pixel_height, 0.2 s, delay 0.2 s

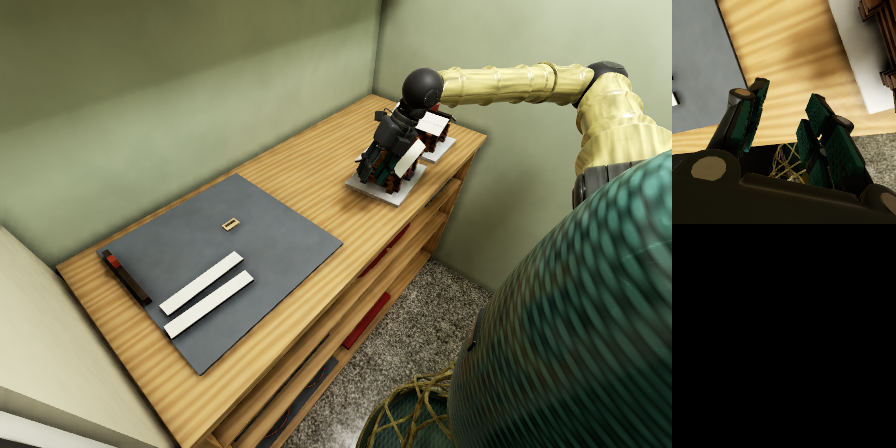R 108 488 649, -38 92 -8, 90 39 21, 42. Base. Camera 639, 2 73 69, 100 -3 0

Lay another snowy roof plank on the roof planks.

R352187137502464494501 B500500500
